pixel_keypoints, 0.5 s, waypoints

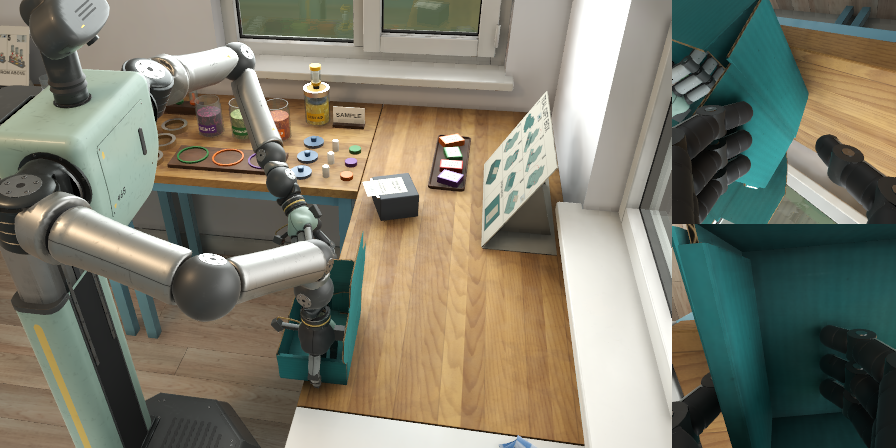R -35 307 1421, 3 78 62, 17 -62 77, 53, tips 0 -36 145, 23 34 147, 0 35 146, -23 35 146. L -27 92 1584, 46 84 -28, 54 -2 84, 48, tips 0 33 145, 23 -31 146, 0 -32 147, -23 -33 146. Base. Camera 1913, -3 -80 -60

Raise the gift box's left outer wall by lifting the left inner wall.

R480658505480735504486700502t500500500i500505501m500498501r500506501 L464501483497564483480565478t500500500i500498501m500501500r500500501 B500500500
